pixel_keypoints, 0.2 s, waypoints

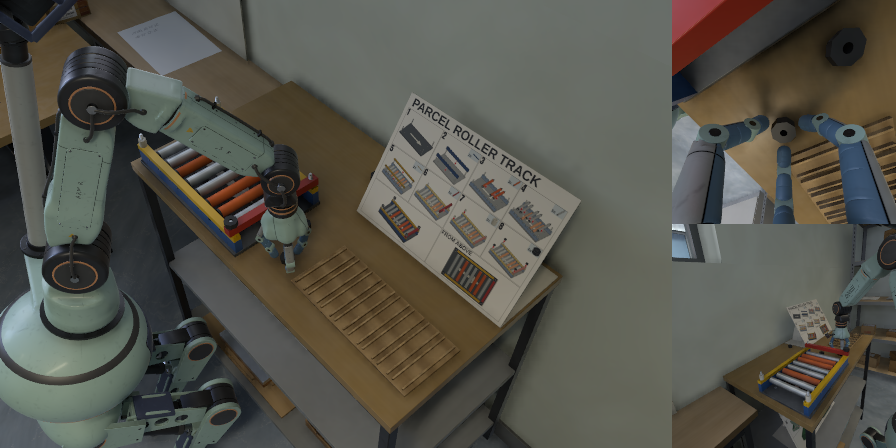R -104 68 1393, 0 66 75, 95 23 -20, 40, tips 0 -28 147, 24 14 147, -24 14 147. Base. Camera 1108, 0 -66 -75

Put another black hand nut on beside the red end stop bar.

R447493504438544504463554504t500500500i500500500m500500499
